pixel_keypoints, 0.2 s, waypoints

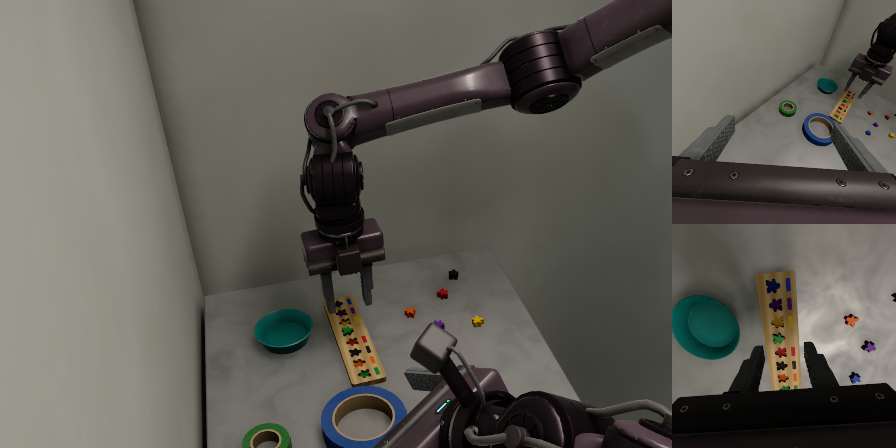R 19 112 1157, 10 84 54, 97 -20 13, 44. L 36 175 698, -55 11 83, 69 -49 53, 110. Camera 781, -10 -84 -53

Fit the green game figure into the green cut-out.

R502528507495632508526622506 L631812500
